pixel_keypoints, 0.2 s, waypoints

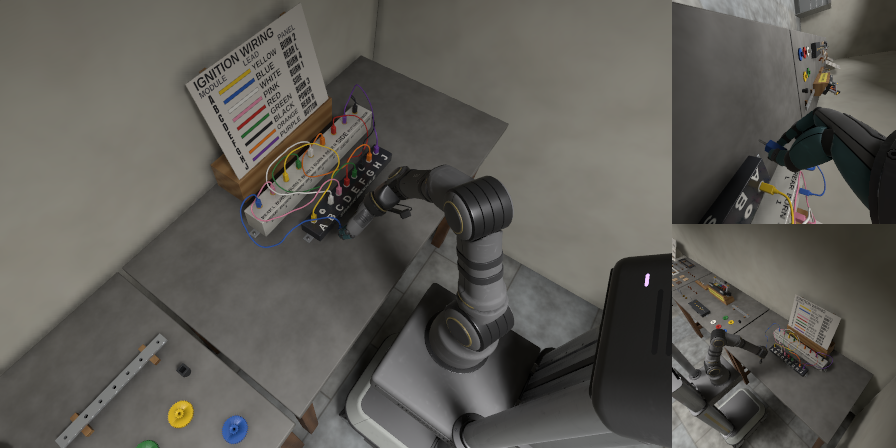R 20 16 1066, -45 16 88, -58 69 -42, 0, tips 16 32 104, 14 51 105, 5 38 53. Base. Camera 1873, 1 -52 -85

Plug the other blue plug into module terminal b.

R535490515509490506505495509t501521490i503478490m500500501 B500500500
